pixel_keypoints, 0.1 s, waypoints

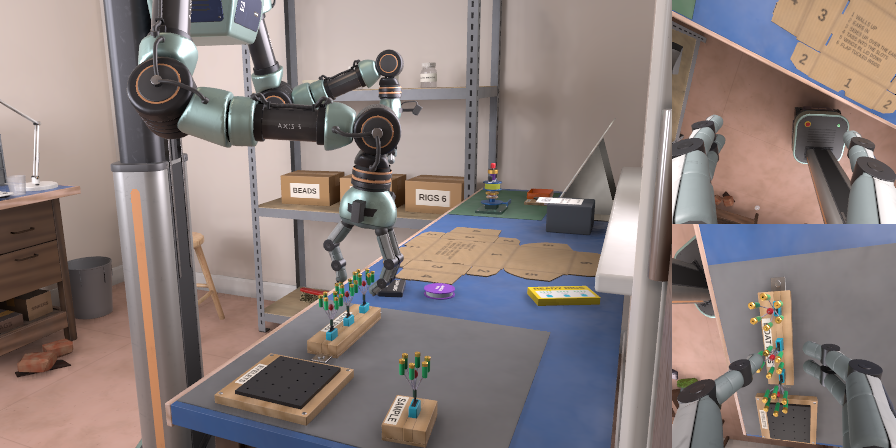R 38 85 950, -9 96 28, 89 21 -41, 44, tips 0 -32 145, 12 29 147, -12 29 147. L 145 -184 1609, 3 98 22, -7 22 -97, 126, tips 0 75 145, 12 -74 147, -12 -74 147. Base. Camera 389, -3 -97 -22

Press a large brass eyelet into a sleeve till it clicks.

R530469499506572497541585499t500504501i500500500m500500500 L554327499555400499553391499 B500500500
